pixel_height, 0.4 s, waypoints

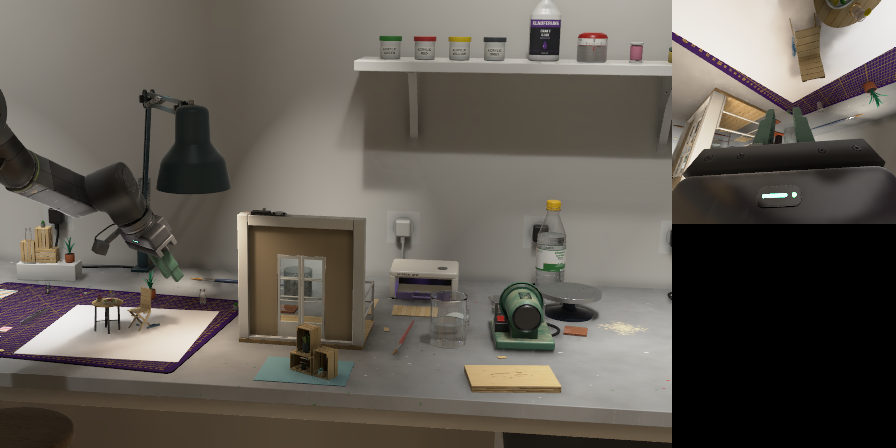R -320 510 1896, 40 84 37, -68 0 73, 25. Base. Camera 624, 0 21 98, 100 -1 0

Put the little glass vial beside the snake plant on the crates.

R189272076496493505500 B500500500
